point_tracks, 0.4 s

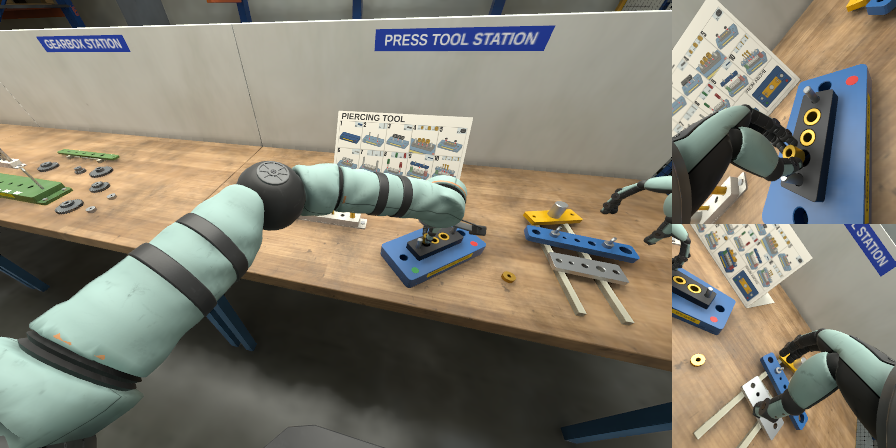R 520 -2 415, 3 73 68, -2 -68 73, 64, tips 13 1 104, 20 78 105, 6 78 105. L 233 30 595, 5 74 67, -29 66 -70, 13, tips 13 -25 104, 21 -50 106, 5 -52 105. Base. Camera 518, -3 -73 -68
0: (699.8, 159.3, 0.333)
1: (653.9, 239.1, 0.384)
2: (608.9, 206.7, 0.446)
3: (0.013, 0.001, 0.104)
4: (0.020, 0.078, 0.105)
5: (0.006, 0.078, 0.105)
10: (438.8, 196.2, 0.514)
11: (427.0, 239.5, 0.583)
12: (427.2, 230.5, 0.606)
13: (0.013, -0.025, 0.104)
14: (0.021, -0.050, 0.106)
15: (0.005, -0.052, 0.105)
base: (0.000, 0.000, 0.000)

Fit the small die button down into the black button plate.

0: (700.0, 159.4, 0.333)
1: (654.1, 239.2, 0.384)
2: (609.0, 206.7, 0.446)
10: (438.9, 200.1, 0.516)
11: (427.2, 240.3, 0.592)
12: (427.4, 234.7, 0.606)
13: (0.013, -0.037, 0.101)
14: (0.019, -0.043, 0.104)
15: (0.005, -0.047, 0.104)
base: (0.000, 0.000, 0.001)
